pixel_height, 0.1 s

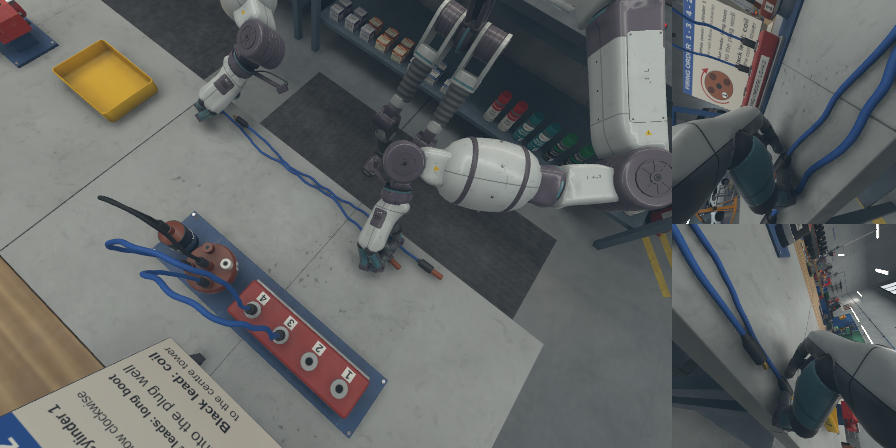R -291 714 598, -45 81 37, -64 -1 -77, 13, tips 24 35 133, 26 82 135, 9 54 92. L 184 715 164, 43 81 -41, 67 2 74, 16, tips 23 -32 133, 26 -83 134, 9 -54 92. Base. Camera 719, 8 94 33, 100 -8 0

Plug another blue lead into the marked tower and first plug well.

R213106001501500499499t500502500i500499501m500500500 L386259002500500499498t501498500i500501501m500500499 B500500500
